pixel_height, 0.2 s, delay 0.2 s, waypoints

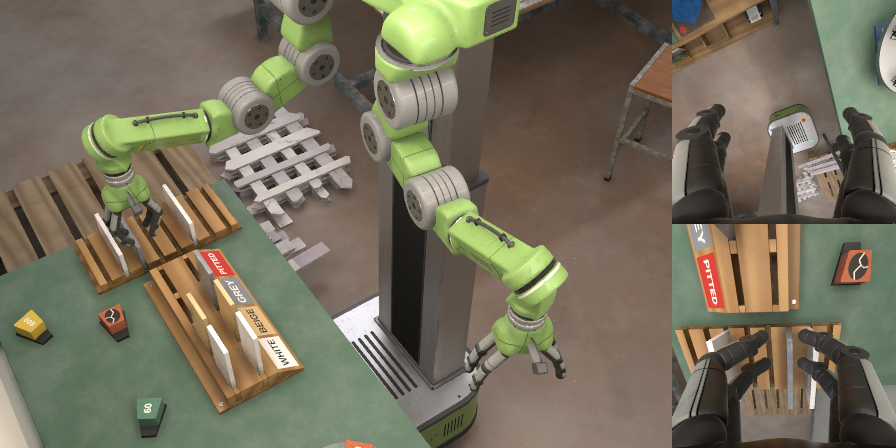R -476 1314 1221, 4 100 -5, -85 0 -52, 32, tips 19 -24 146, 18 24 147, -18 24 146, -18 -24 147. L 256 1230 798, 0 100 0, -99 0 -14, 126, tips 18 74 147, 18 -74 147, -18 -74 147, -18 74 147. Base. Camera 1447, -3 73 68, 100 4 0

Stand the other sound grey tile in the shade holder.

R130228124519500513501t500499500i500501500m500500500r500500500 L514368217500500500500 B500500500
